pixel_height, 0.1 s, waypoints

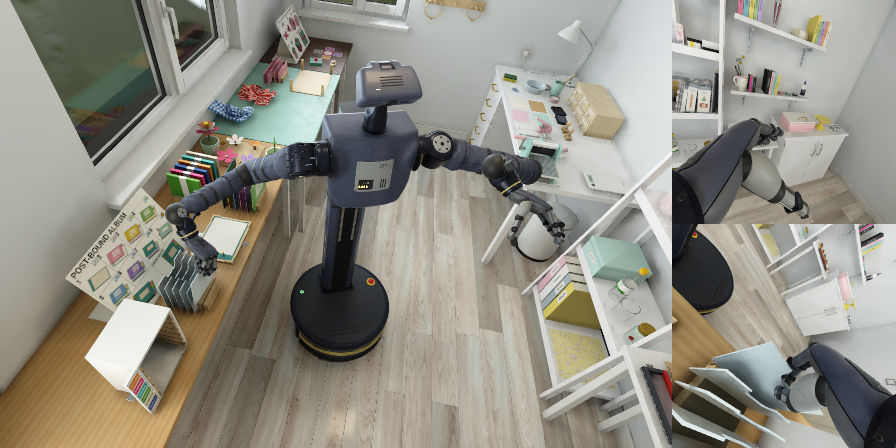R -374 1097 755, -17 90 -40, 97 9 -21, 0, tips 15 40 124, 23 54 125, 7 54 125, -10 41 57, -21 40 52. L 585 713 644, -5 58 -81, -96 20 21, 96, tips 15 12 123, 21 -106 124, 4 -106 125, -13 -107 122, -28 -104 102. Base. Camera 1263, 6 74 68, 100 -8 0

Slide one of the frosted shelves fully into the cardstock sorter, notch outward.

R203270165t502513496i499493498m499495498r500501499l500500500 L534236550
